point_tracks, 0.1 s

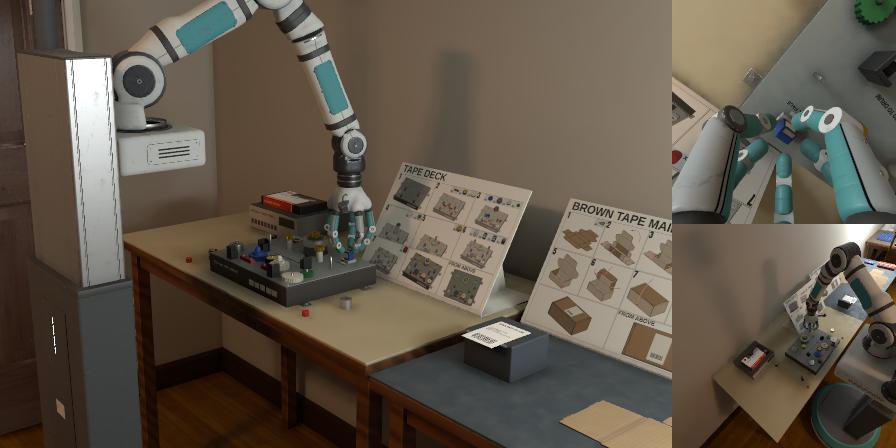R 33 52 2060, 0 97 24, -44 -22 87, 37, tips 0 -26 147, 25 -8 147, 15 21 146, -16 22 146, -25 -8 147. Base. Camera 1484, 0 -96 -26
0: (348.3, 196.2, 2.031)
1: (353.7, 246.9, 2.036)
2: (343.0, 241.4, 2.085)
3: (0.000, -0.026, 0.147)
4: (0.025, -0.008, 0.147)
5: (0.015, 0.021, 0.146)
6: (-0.016, 0.022, 0.146)
7: (-0.025, -0.008, 0.147)
base: (0.000, 0.000, 0.000)

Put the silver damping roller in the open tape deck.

0: (348.0, 195.1, 2.015)
1: (353.3, 246.2, 2.020)
2: (342.6, 240.7, 2.069)
5: (0.015, 0.021, 0.147)
7: (-0.025, -0.007, 0.147)
